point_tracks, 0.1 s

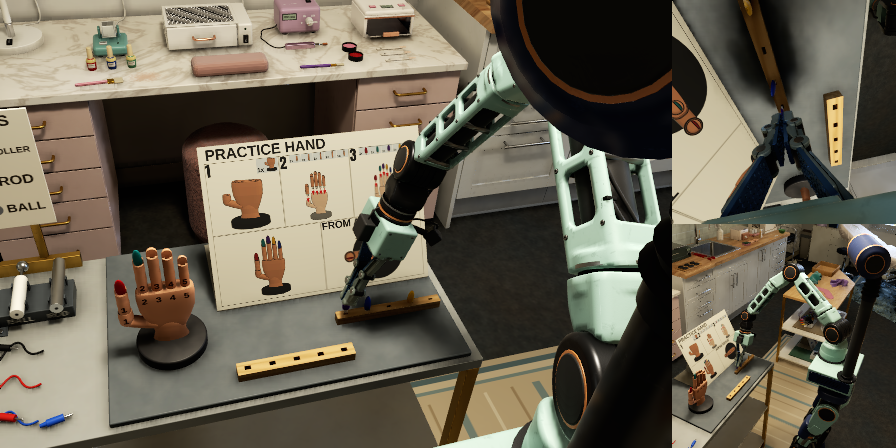R 27 125 1159, -38 78 50, 28 61 -74, 1. Base. Camera 901, 5 -78 -63
0: (377.5, 241.8, 1.099)
1: (348.4, 288.8, 1.167)
2: (351.8, 297.0, 1.151)
base: (0.000, 0.000, 0.000)

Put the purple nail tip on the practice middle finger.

0: (376.5, 226.1, 1.075)
1: (346.9, 275.4, 1.143)
2: (350.3, 283.1, 1.128)
